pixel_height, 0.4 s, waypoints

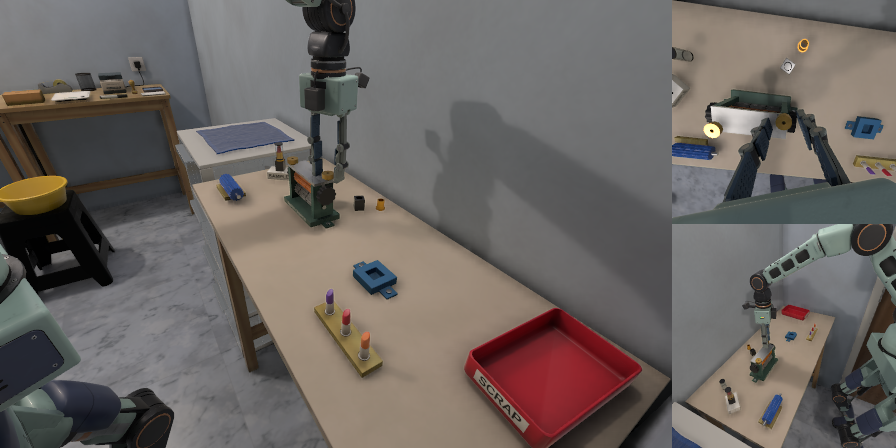R -13 263 631, 0 100 1, 81 1 -59, 45. Base. Camera 388, 1 54 84, 100 -1 0

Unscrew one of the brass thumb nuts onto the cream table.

R327168125500498500464 B500500500
